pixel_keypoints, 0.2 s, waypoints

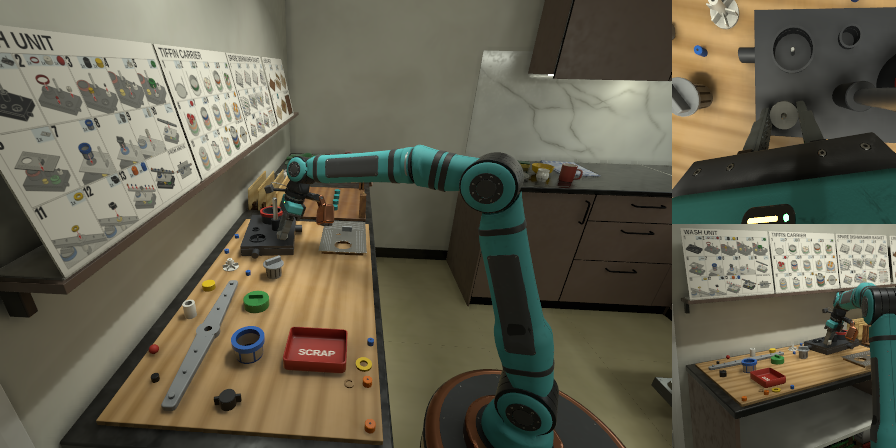R -179 31 1138, -34 89 29, -32 -40 86, 35. Camera 579, 2 -91 -42

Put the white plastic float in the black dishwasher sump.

R457465502447519506444510498
